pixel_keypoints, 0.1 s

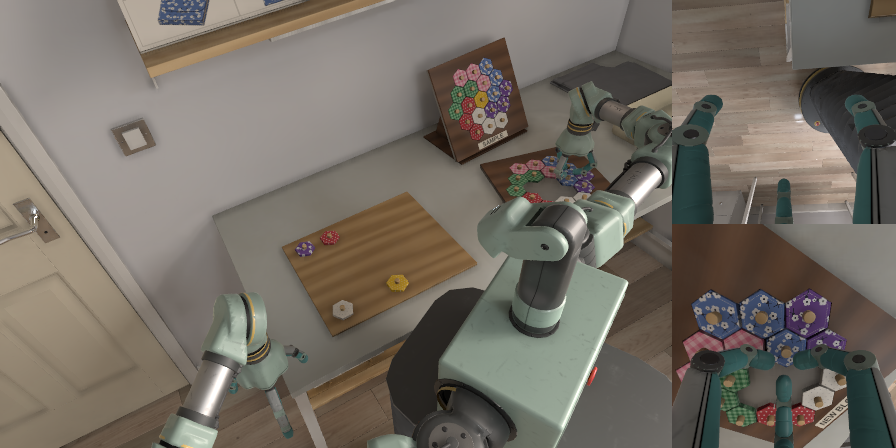R 667 -146 1370, 14 70 70, 17 68 -72, 23, tips 0 -20 132, 17 10 132, -17 10 133. L -115 312 887, 14 70 70, 61 -61 50, 142, tips 0 82 147, 71 -41 147, -71 -41 147. Base. Camera 1781, -14 -70 -70

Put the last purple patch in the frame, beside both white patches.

R722369486712415485717426489t500499500i500500500m500500500 L422698500466698500407800500 B500500500
